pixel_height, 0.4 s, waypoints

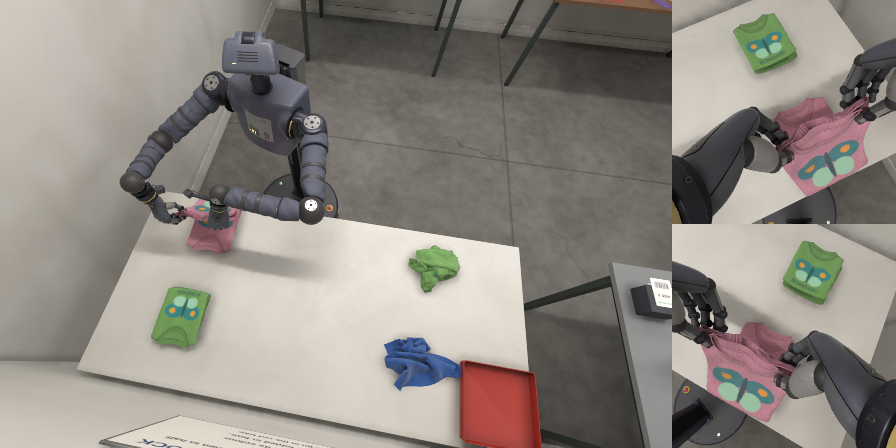R -603 1103 556, 40 81 43, -5 49 -87, 6, tips 16 38 124, 21 58 125, 4 59 125, -13 54 122, -27 56 109. L -471 1104 537, -27 81 52, 19 -49 85, 5, tips 15 -37 125, 21 -57 126, 4 -58 125, -13 -50 122, -28 -52 109. Base. Camera 1298, 0 91 42, 100 -1 0

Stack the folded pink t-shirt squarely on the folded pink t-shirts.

R187230125517500498494t500504499i500497499m500499500r500500500l500500500 L218234124517500498495t501496499i500502499m500501500r500500500l500500500
